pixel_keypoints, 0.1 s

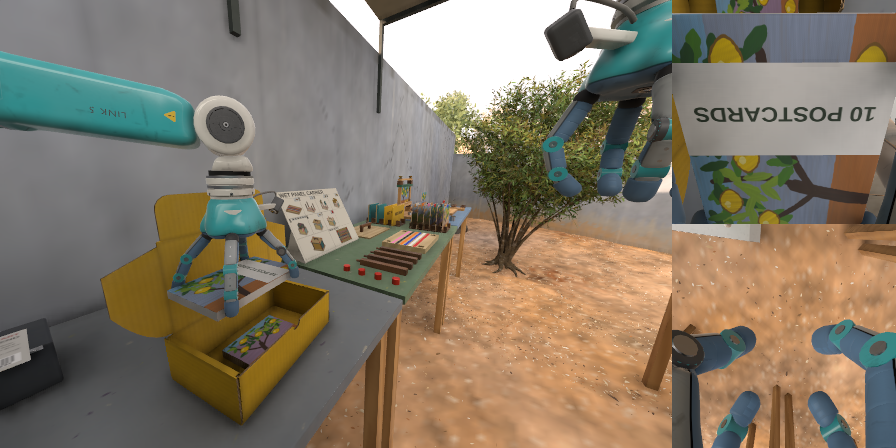R 251 -35 196, -1 98 21, 61 -17 78, 50, tips 0 -32 123, 31 0 123, 0 32 123, -32 0 123. L -145 86 338, 0 98 20, 96 -6 28, 126, tips 0 81 118, 81 0 118, 0 -80 118, -81 0 118. Base. Head 0 12. Camera 327, 0 -98 -21

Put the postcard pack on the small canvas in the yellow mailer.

R828201501801441511772438493t500500500i500500500m500499500r500500500 L412495637460588626370606635t499492503i484501507m498517507r518501507 B500500500
